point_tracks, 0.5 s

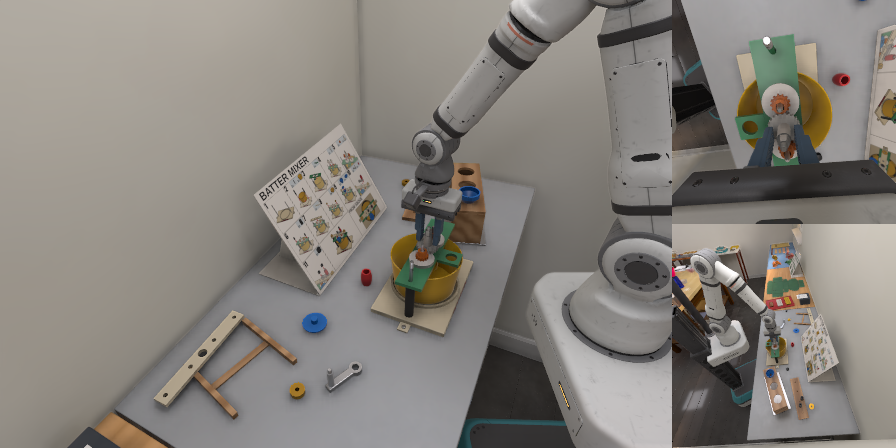R 200 27 920, 7 80 60, -85 -27 45, 27. Base. Camera 741, -7 -80 -60
0: (431.1, 188.7, 0.849)
1: (437.6, 238.7, 0.910)
2: (417.1, 232.7, 0.931)
base: (0.000, 0.000, 0.000)

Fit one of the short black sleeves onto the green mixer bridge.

0: (435.5, 165.9, 0.840)
1: (441.7, 218.0, 0.900)
2: (421.2, 212.2, 0.922)
